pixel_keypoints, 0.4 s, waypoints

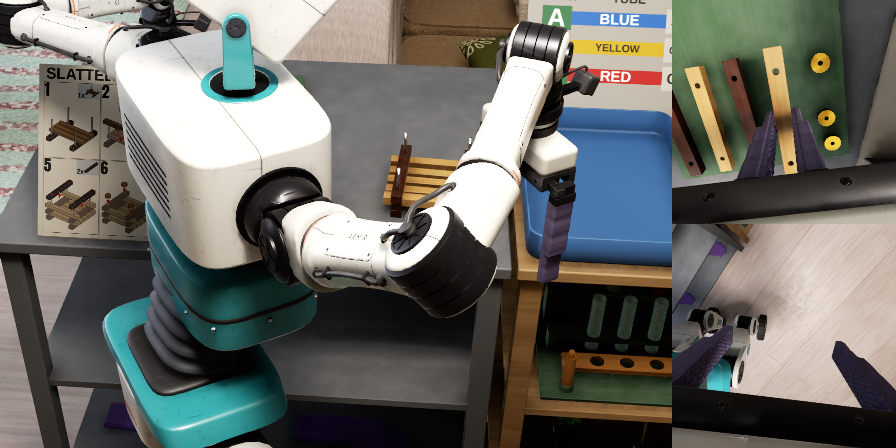R 221 19 1378, 0 80 60, 45 54 -71, 128. L -329 -218 2188, 0 79 61, 13 60 -79, 19. Base. Camera 2033, 0 -80 -60

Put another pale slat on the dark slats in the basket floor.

R687400500 L355216478360303482360296475 B500500500
